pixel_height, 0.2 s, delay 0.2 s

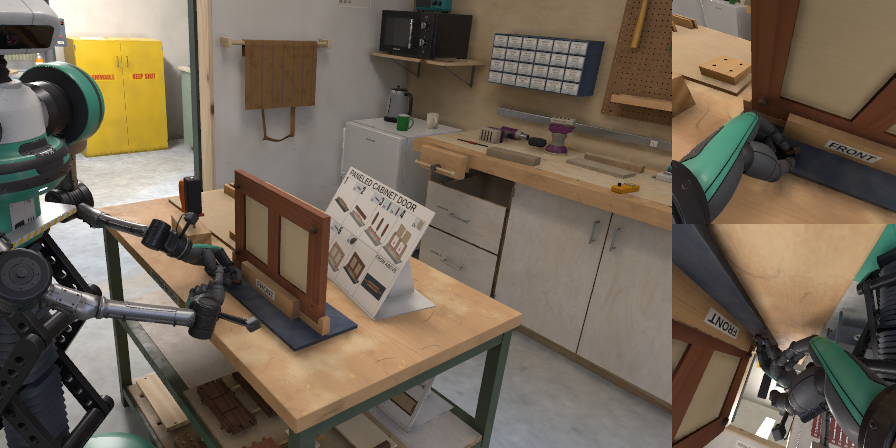R -247 607 1153, -1 -38 93, -29 89 36, 40, tips 15 20 124, 24 74 125, 6 74 126, -10 40 66, -21 39 60. L -239 673 1279, 66 69 -29, -34 -7 -94, 3, tips 15 -33 125, 16 -60 125, 6 -44 74, -10 -40 66, -21 -39 59. Base. Camera 700, 2 37 93, 100 -6 0

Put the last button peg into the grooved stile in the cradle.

R216277093500500500501t500500500i500500500m500501500r500500500l499500499 L228279027500500500501t500500500i500500500m500500500r500500499l500500500 B500500500
